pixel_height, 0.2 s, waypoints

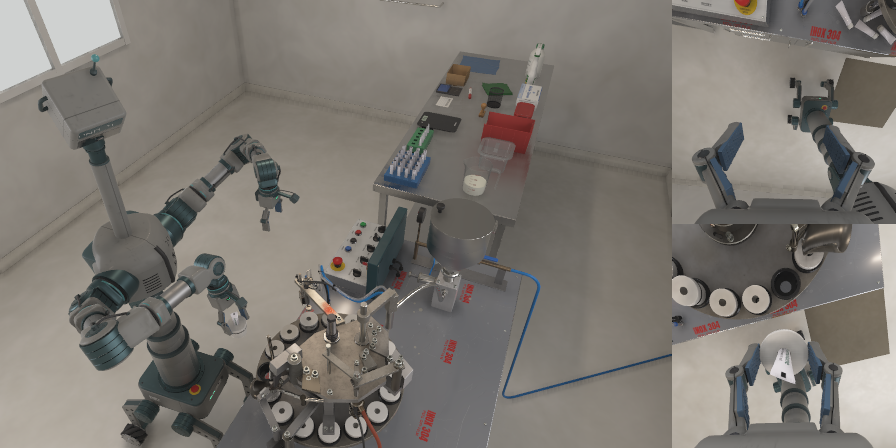R -309 1147 861, 22 96 -15, -60 1 -80, 59. L -233 1084 1258, 1 100 0, -31 0 -95, 96. Base. Camera 1297, -1 66 75, 100 1 0

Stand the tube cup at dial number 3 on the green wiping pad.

R238322147500500501490 L274221210500500501500 B499543503
